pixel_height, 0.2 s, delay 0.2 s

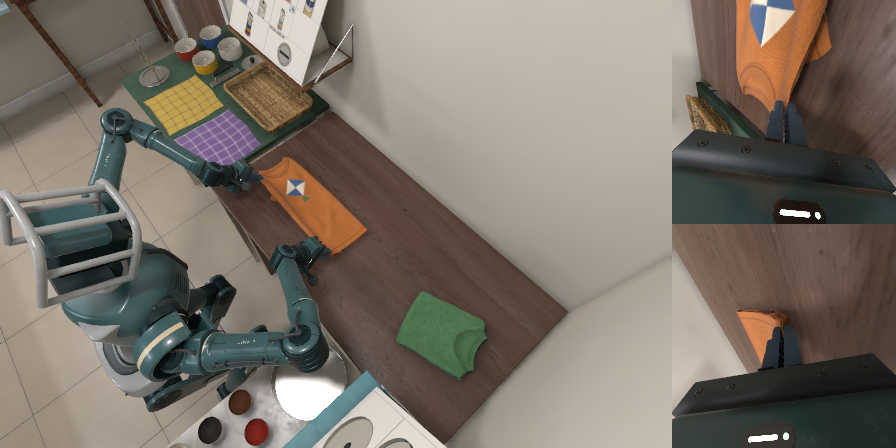R -90 1106 498, 51 75 41, -59 66 -47, 3. L -337 1104 793, 50 75 42, -57 66 -49, 4. Base. Camera 1143, -5 88 48, 100 5 0

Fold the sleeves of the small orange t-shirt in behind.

R323255025502500497497 L256181026502500498502 B500500500
